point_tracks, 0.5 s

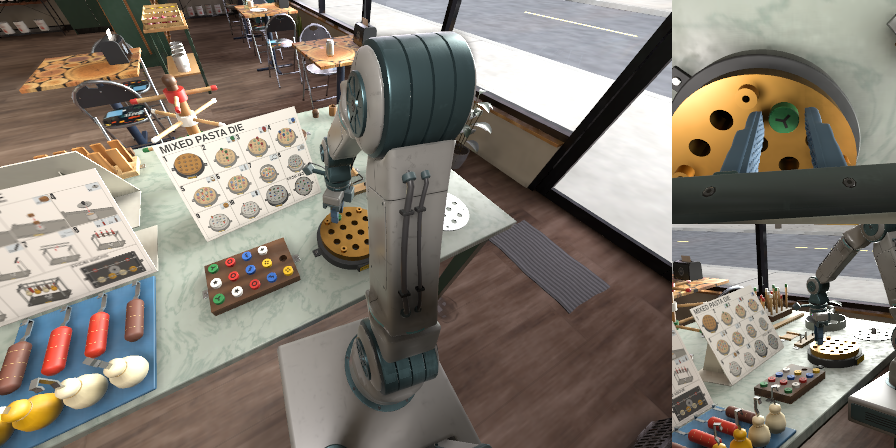R 4 -30 744, 0 64 77, 33 -73 60, 35. Camera 627, 0 -63 -77
0: (336.4, 183.4, 0.652)
1: (333.4, 219.5, 0.727)
2: (339.2, 207.2, 0.760)

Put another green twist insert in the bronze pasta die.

0: (312.5, 184.3, 0.614)
1: (311.9, 222.3, 0.690)
2: (318.9, 209.1, 0.723)
